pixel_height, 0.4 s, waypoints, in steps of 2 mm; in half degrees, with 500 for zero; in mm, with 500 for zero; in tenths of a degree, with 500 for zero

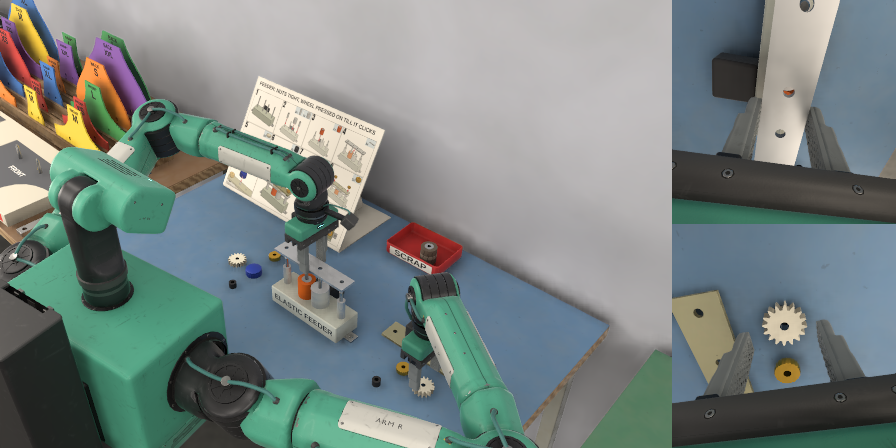R 177 1029 906, 1 100 0, -69 0 -73, 57. L -46 926 1122, 0 100 0, -69 0 -73, 39. Base. Camera 1924, 0 59 81, 100 0 0

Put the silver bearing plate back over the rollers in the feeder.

R424373448501499499500 L311260499500499500495 B500500500
